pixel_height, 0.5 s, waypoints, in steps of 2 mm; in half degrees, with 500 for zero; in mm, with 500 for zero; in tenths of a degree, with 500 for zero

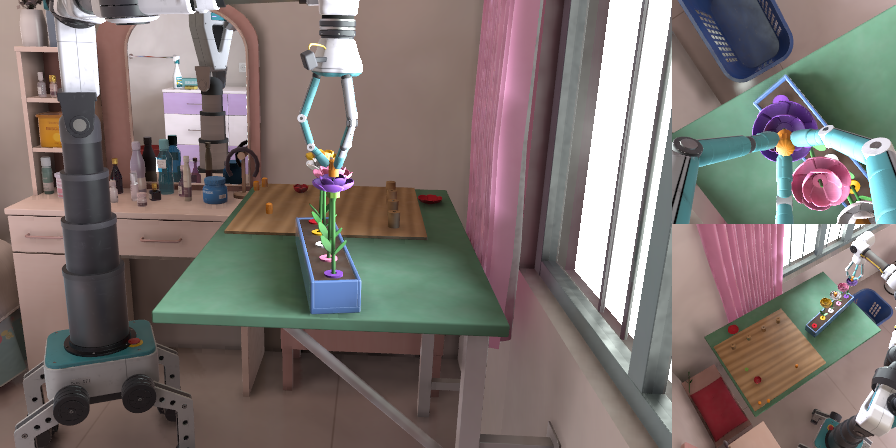R 1 206 1074, -1 100 0, -46 -1 89, 13, tips 0 -11 199, 12 7 199, -11 7 199. Base. Camera 1253, 0 28 96, 100 -2 0

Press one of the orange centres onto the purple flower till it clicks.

R333168517500500500487t500509497i487493495m513494495 B500500500
